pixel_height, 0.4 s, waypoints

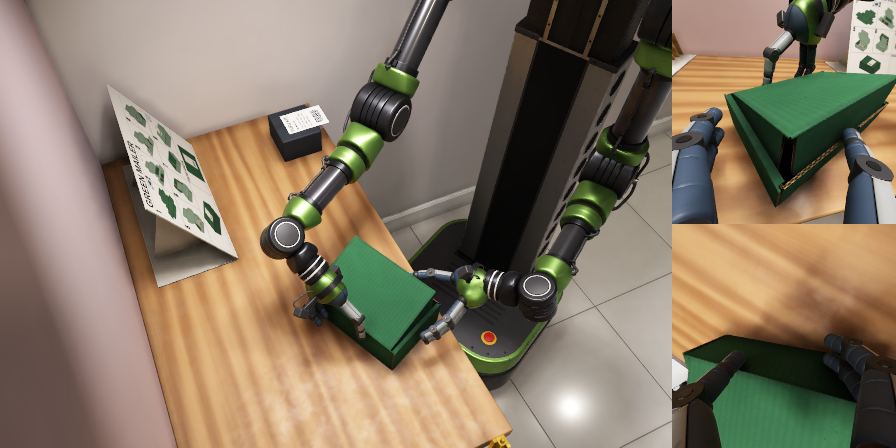R -7 1099 599, 24 95 -20, -79 31 53, 87, tips 0 -52 145, 12 51 147, -12 51 147. L 156 1072 630, -92 36 -17, -18 -1 98, 126, tips 0 74 146, 12 -74 146, -12 -74 146. Base. Camera 1158, -1 79 62, 100 1 0

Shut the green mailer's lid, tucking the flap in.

R347308109507501532475t500515500i500487500m500487500 L418304086500500500500t500500500
